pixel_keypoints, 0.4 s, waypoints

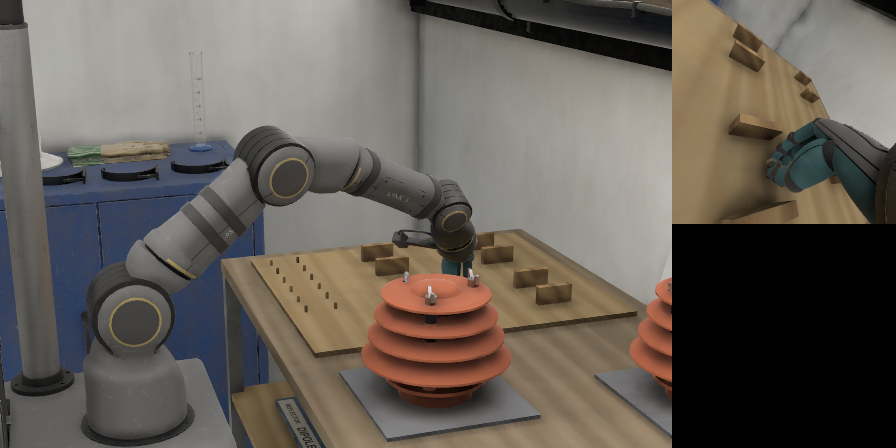R 198 124 1714, 1 96 29, 40 -27 87, 7, tips 13 27 104, 20 45 105, 5 47 105. Base. Camera 628, -1 -96 -28

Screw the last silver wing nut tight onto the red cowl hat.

R620499499618607500621601497t500509497i499496498m500495498 B500500500
